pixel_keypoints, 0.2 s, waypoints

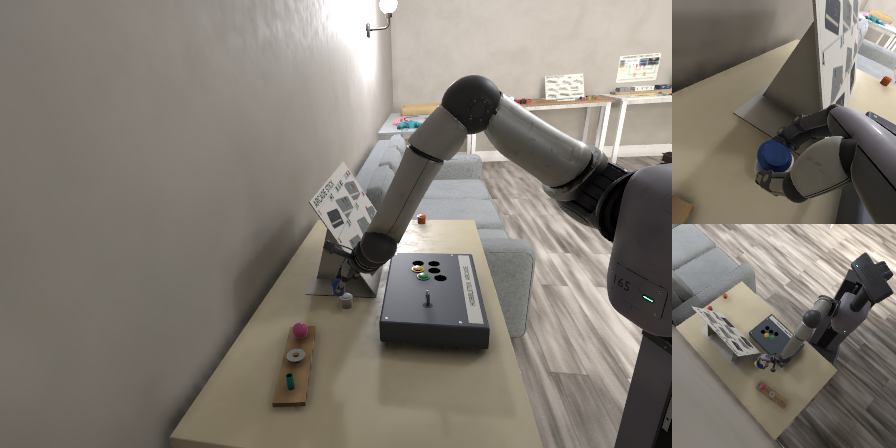R 8 143 894, -43 82 39, 12 -37 92, 23, tips 13 21 104, 20 57 105, 5 56 105, -8 36 47. Base. Camera 553, -9 -92 -37

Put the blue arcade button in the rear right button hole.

R557519487531583509534573492t501514496i499492498m500494498r500500500 B500500500
